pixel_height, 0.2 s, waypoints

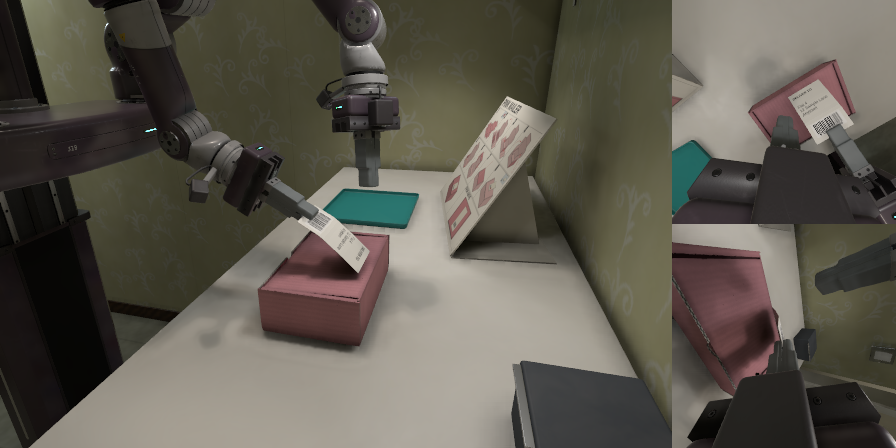R -49 214 580, 83 50 -26, 48 -86 -14, 0. L 46 175 625, 3 98 -22, -84 -10 -54, 0. Base. Camera 365, -1 37 93, 100 3 0

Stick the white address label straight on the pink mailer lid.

R301221136500500500499 L368178190 B500500500
